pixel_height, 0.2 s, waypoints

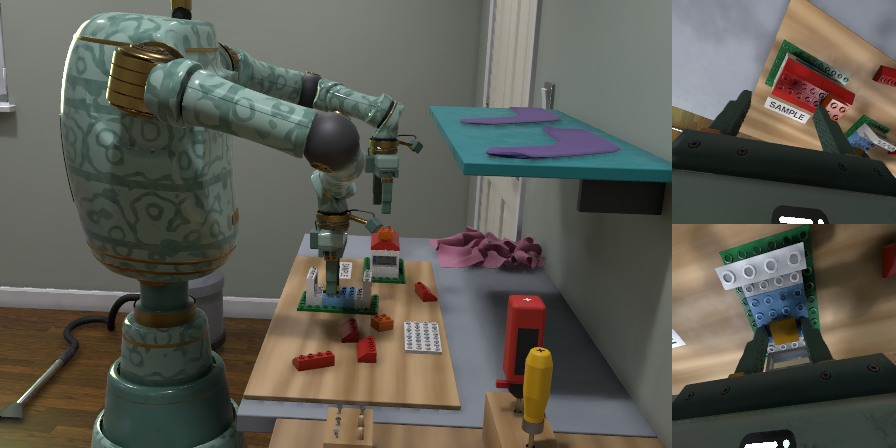R 6 500 1427, 1 100 0, -10 0 -99, 42. L 116 392 1693, 0 100 1, 17 1 -98, 78. Base. Camera 551, 1 25 97, 100 -2 0

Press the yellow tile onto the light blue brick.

R332282054 L380203159 B500500500
